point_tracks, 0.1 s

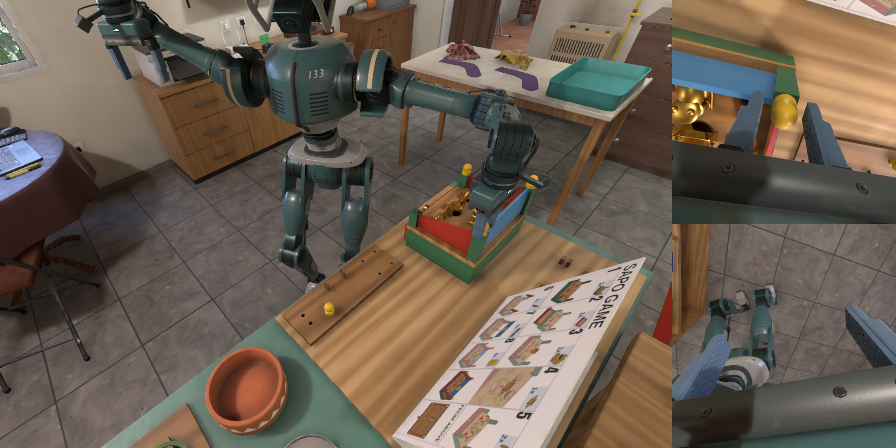R -482 -376 847, 7 73 68, -95 -16 26, 110. L 321 7 727, 7 73 67, -73 50 -47, 38. Base. Camera 712, -7 -73 -68
0: (120.3, 19.7, 0.765)
1: (165.1, 75.1, 0.829)
2: (123.8, 73.0, 0.864)
10: (497.2, 180.5, 0.646)
11: (475.9, 232.9, 0.713)
12: (490.0, 219.4, 0.740)
base: (0.000, 0.000, 0.000)

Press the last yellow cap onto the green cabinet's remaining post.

0: (120.3, 19.9, 0.766)
1: (165.2, 75.3, 0.830)
2: (123.9, 73.2, 0.864)
10: (497.5, 169.4, 0.626)
11: (475.1, 224.1, 0.694)
12: (490.4, 211.0, 0.720)
